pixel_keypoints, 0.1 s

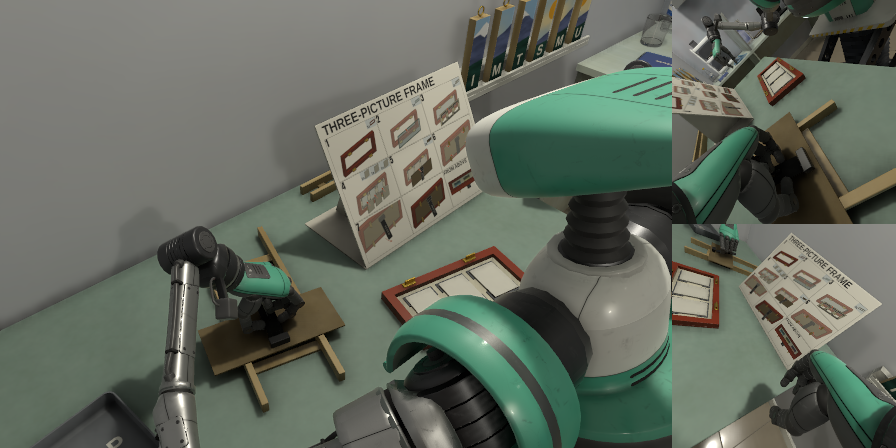R 453 -123 1155, -4 83 56, -98 -14 14, 18, tips 15 24 124, 15 70 126, 7 44 74, -10 40 66, -22 40 59. L -103 164 913, -1 76 65, -89 29 -35, 12, tips 17 -26 106, 18 -62 107, 7 -44 70, -10 -40 62, -21 -39 56. Base. Camera 743, 0 -76 -64

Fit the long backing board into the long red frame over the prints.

R733328500724411501708408500t500500500i500500500m500500500r500500500l500500500 L431571501430651503442645498t500496499i501506498m500500497r500500497l501499498 B500500500
